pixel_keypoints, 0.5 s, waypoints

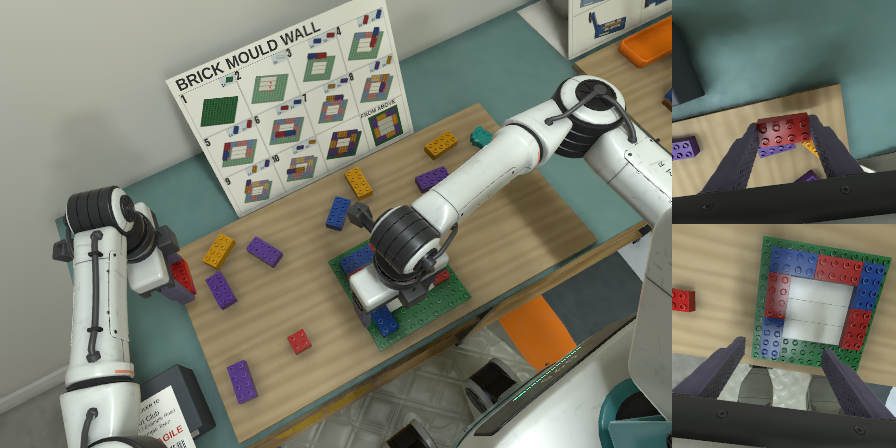R 94 127 746, 7 43 90, 87 -47 16, 100. L -271 96 792, 6 42 91, -39 -82 41, 63. Base. Camera 834, -6 -42 -90

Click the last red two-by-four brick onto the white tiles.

R560580500 L364580436382585444394644446 B500500500
